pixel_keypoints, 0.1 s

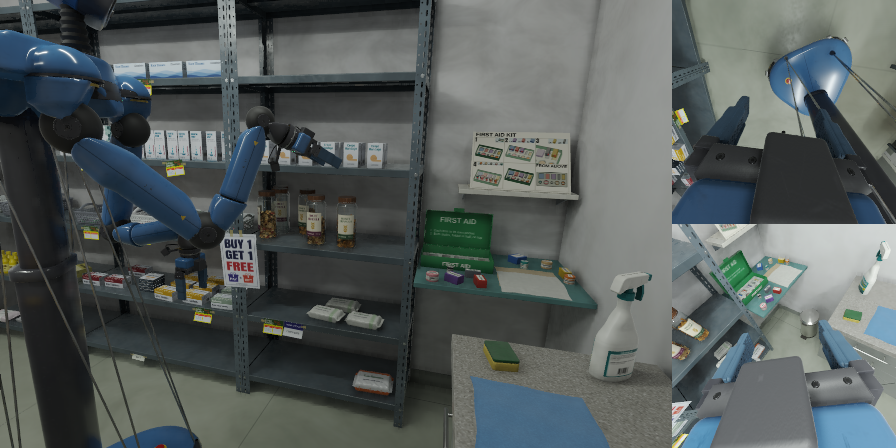R -20 -181 1084, 79 39 47, 42 22 -88, 94. L -488 225 1280, -2 97 23, -33 21 -92, 94. Base. Camera 594, 2 -97 -23

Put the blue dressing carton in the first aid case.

R457374500 L355547500 B537499508
